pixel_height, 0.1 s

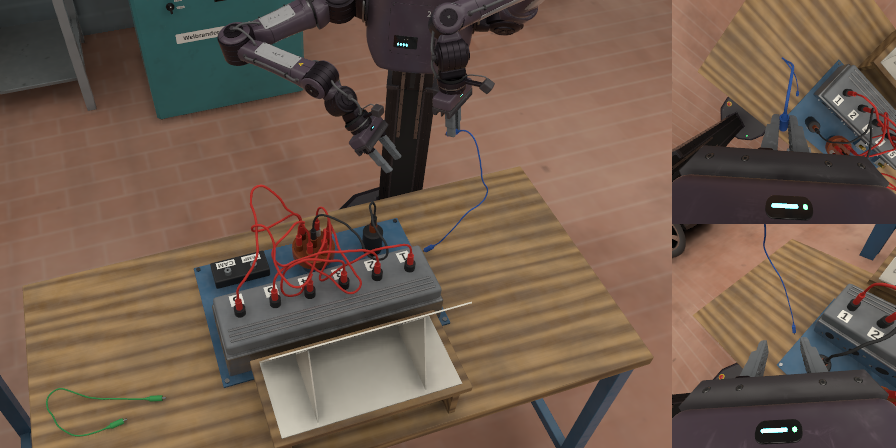R 157 1334 1366, 65 69 -33, -45 0 -89, 46. L 298 1193 1336, 14 99 -10, -58 0 -82, 12. Base. Camera 1590, 1 76 65, 100 -1 0

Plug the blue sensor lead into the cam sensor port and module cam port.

R397175197500498500500 L455119427494496491488 B500500500
